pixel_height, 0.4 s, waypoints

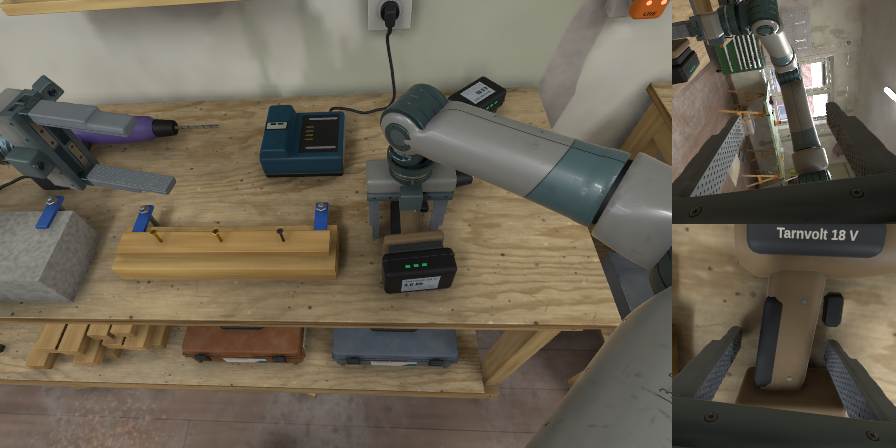R 72 612 389, 0 100 0, 100 0 -4, 90. L -256 327 327, 97 0 -25, 0 -100 0, 90. Camera 635, -7 83 56, 100 8 0

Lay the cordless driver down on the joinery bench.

R404227032500500500500 L143156308
